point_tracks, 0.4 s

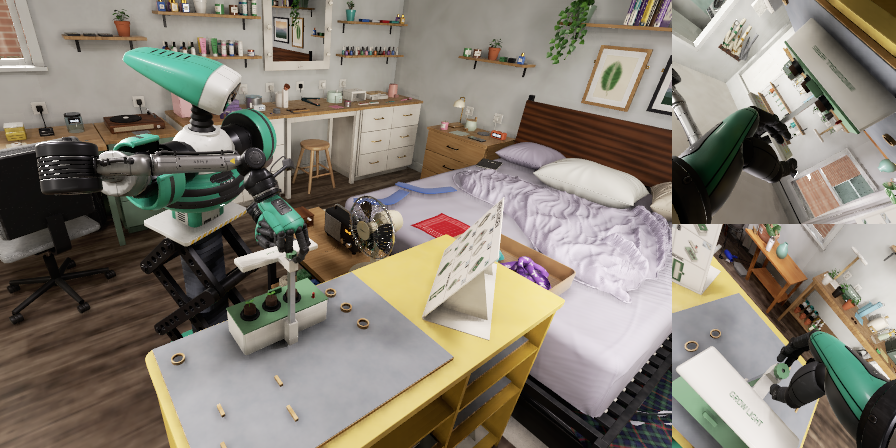R -107 65 896, -6 87 49, 80 34 -50, 36, tips 15 21 124, 24 72 126, 6 72 125, -10 40 66, -22 40 59. L -140 56 1101, 86 29 -42, 51 -39 77, 30, tips 15 -24 124, 23 -70 125, 6 -70 126, -10 -40 66, -21 -39 60. Base. Camera 1583, 6 -88 -48
0: (289.3, 204.9, 0.837)
1: (280.4, 246.3, 0.910)
2: (298.1, 255.4, 0.882)
3: (0.015, 0.021, 0.124)
4: (0.024, 0.072, 0.126)
5: (0.006, 0.072, 0.125)
6: (-0.010, 0.040, 0.066)
7: (-0.022, 0.040, 0.059)
10: (253.9, 230.1, 1.152)
11: (291.5, 239.0, 1.121)
12: (280.8, 246.5, 1.082)
13: (0.015, -0.024, 0.124)
14: (0.023, -0.070, 0.125)
15: (0.006, -0.070, 0.126)
16: (-0.010, -0.040, 0.066)
17: (-0.021, -0.039, 0.060)
base: (0.000, 0.000, 0.000)

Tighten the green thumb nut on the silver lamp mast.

0: (288.8, 205.7, 0.834)
1: (276.7, 251.9, 0.889)
2: (300.8, 251.0, 0.898)
7: (-0.021, 0.039, 0.059)
10: (254.0, 230.0, 1.152)
11: (291.5, 238.8, 1.121)
12: (280.9, 246.4, 1.082)
16: (-0.010, -0.040, 0.065)
17: (-0.021, -0.039, 0.059)
